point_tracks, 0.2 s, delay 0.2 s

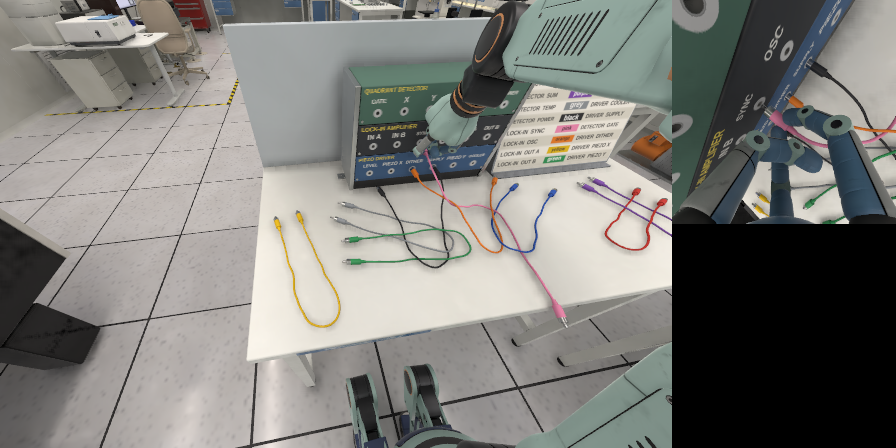R 212 -174 530, -7 21 97, 13 97 -20, 18, tips 0 29 108, 11 1 143, -10 -1 142. Base. Head -9 49. Camera 1276, 0 -66 -75
0: (454.6, 114.6, 0.413)
1: (423.1, 142.1, 0.533)
2: (426.5, 156.6, 0.526)
3: (0.000, 0.029, 0.108)
4: (0.011, 0.001, 0.143)
5: (-0.010, -0.001, 0.142)
base: (0.000, 0.000, 0.000)
head: (-0.150, 0.851)

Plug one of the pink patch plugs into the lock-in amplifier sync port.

0: (452.1, 112.7, 0.418)
1: (422.2, 143.4, 0.537)
2: (424.1, 151.5, 0.533)
3: (0.000, 0.029, 0.109)
4: (-0.006, -0.001, 0.134)
5: (0.006, -0.001, 0.134)
head: (-0.153, 0.851)
